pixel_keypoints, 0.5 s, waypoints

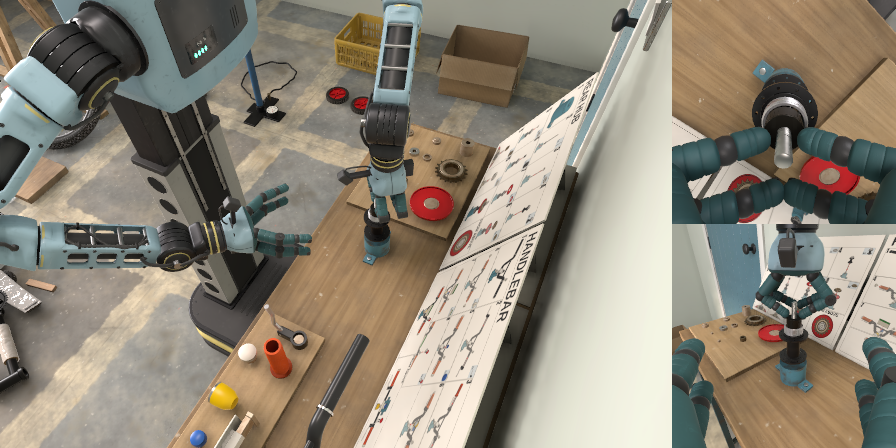R -83 -9 933, 92 -22 31, 37 73 -57, 112, tips 19 -66 131, 19 66 131, -19 66 131, -19 -66 131. L 100 -32 985, 7 60 79, -17 -78 60, 15, tips 19 16 109, 19 -16 109, -19 -7 105, -19 7 105. Base. Camera 905, -7 -60 -80

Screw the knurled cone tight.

R394513500t500500500i500500500m500500500r500500500 L547408508535460509556480506t500510500i500491500m500484503r500516503 B500500500
